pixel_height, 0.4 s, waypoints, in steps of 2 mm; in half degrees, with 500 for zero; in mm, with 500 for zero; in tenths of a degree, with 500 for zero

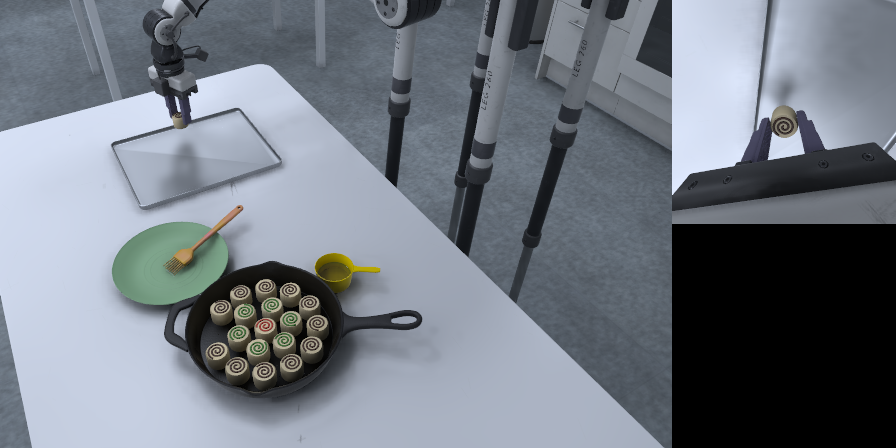R -380 777 1222, 0 100 0, 81 0 -59, 35. Base. Camera 1590, 0 68 73, 100 0 0

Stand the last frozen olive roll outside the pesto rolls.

R179120427500528499499
